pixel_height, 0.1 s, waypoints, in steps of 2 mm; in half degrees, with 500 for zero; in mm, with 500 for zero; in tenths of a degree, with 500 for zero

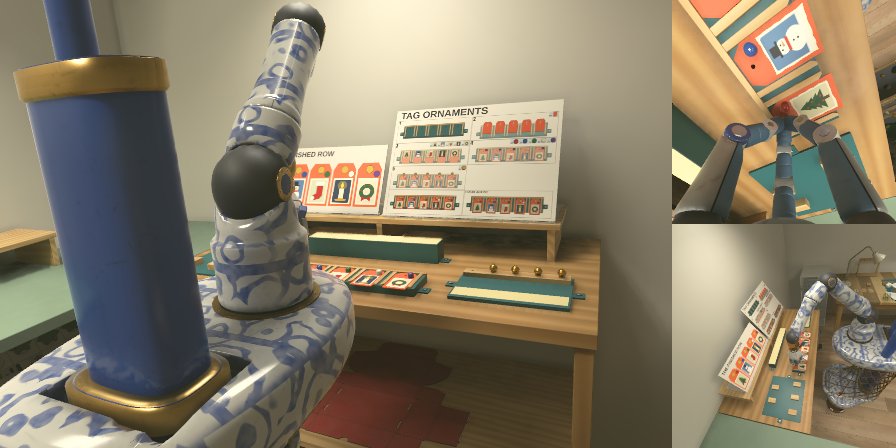R -143 346 1149, 0 100 0, -100 0 -3, 0, tips 0 -7 146, 6 3 147, -6 3 147. Base. Camera 1248, -2 24 97, 100 9 0

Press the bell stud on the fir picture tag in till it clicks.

R311251452500528500520t500488501i510506500m489506500 B501499500
